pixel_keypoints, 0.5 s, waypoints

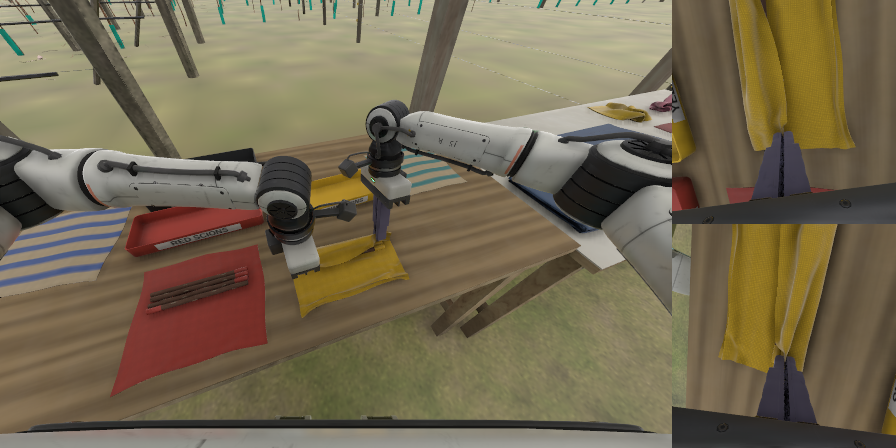R 108 23 553, 7 78 62, -33 -57 76, 2. L -75 94 494, -5 53 84, 33 81 -49, 2. Base. Head 0 49. Camera 470, 0 -66 -75

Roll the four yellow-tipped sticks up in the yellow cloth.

R546452498546521496539510506 L461530509467571512465562505 B500500500 E500500
